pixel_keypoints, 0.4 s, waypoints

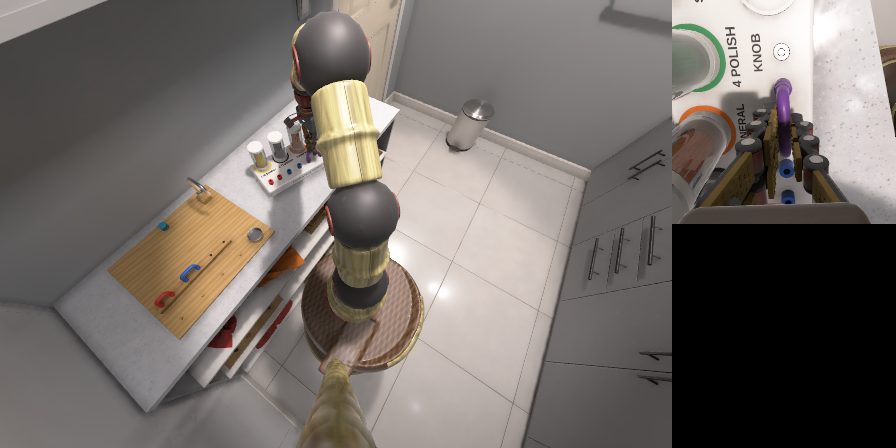R -91 -301 942, 1 46 89, 61 70 -37, 10. Base. Camera 795, 0 -45 -89

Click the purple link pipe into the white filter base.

R475358520476392515479396520 B500499500
